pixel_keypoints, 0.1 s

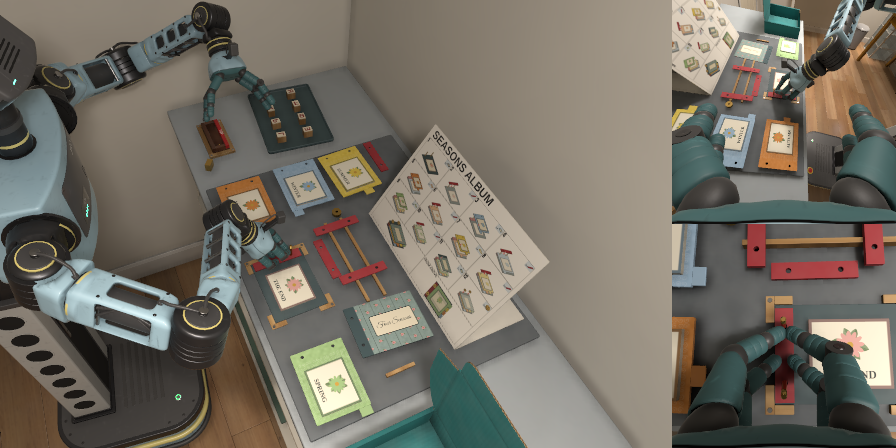R -138 70 1317, 43 36 83, 42 73 -53, 0, tips 19 -5 130, 19 8 131, -19 11 132, -19 -11 132. L -222 -262 1256, 30 95 -1, -86 27 -43, 112, tips 19 74 126, 19 -75 125, -19 -75 125, -19 75 126. Base. Camera 1132, 4 -61 -79

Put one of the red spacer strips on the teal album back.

R415517500t500502499i500497499m500492497r500508497 L388255500376337500430321500t500489505i500510506m500510506r500488506
